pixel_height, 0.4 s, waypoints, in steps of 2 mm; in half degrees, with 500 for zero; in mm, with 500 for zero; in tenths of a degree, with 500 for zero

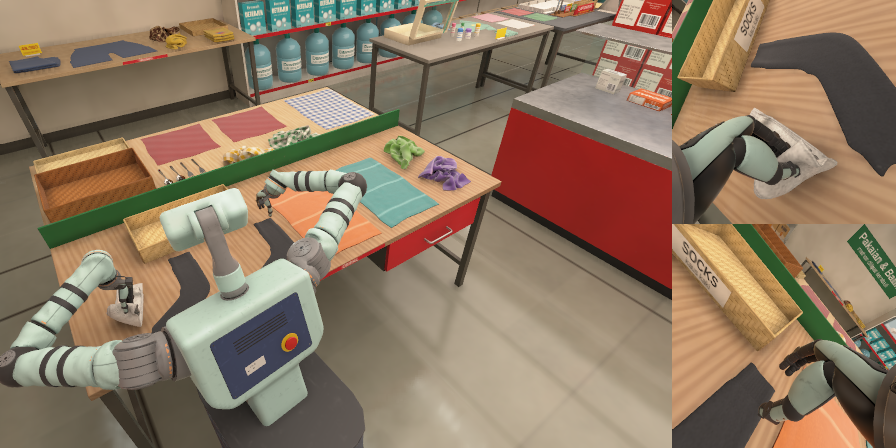R -273 967 1244, 0 100 0, -65 0 76, 50, tips 13 8 105, 17 71 105, 4 71 106. L -643 1000 793, 5 91 -42, 8 -42 -90, 5, tips 11 -27 105, 18 -44 105, 4 -47 105. Base. Camera 1814, 0 64 77, 100 0 0

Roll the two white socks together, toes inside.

R265209424500500500501t500500500i500499500m500500500 L126303407482485496495t506465482i498522488m500510495 B500500500
